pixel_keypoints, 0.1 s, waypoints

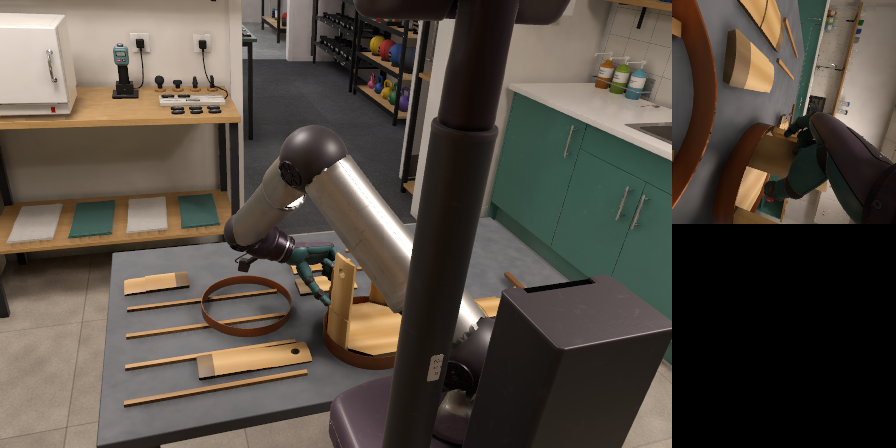R 3 140 1134, 64 76 -11, 56 -36 74, 50, tips 14 2 124, 15 91 125, 6 43 74, -10 40 65, -22 40 59. Base. Camera 729, 7 -88 -47

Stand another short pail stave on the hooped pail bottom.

R451510507480582515494563513t500500500i500500500m500500500r500501499l500500500 B500500500
